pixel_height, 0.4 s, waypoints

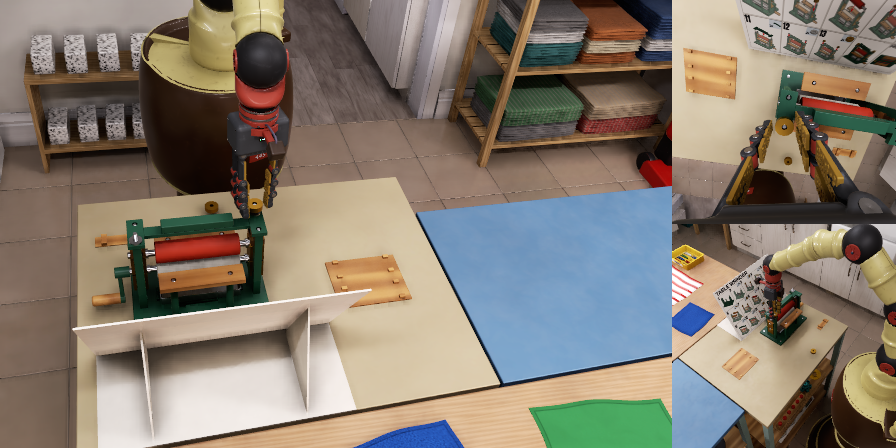R -58 806 923, 0 100 -1, -89 0 -46, 37. Base. Camera 1017, 7 68 73, 99 -11 0

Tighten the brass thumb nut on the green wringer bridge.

R254198211500389500500 B501500500
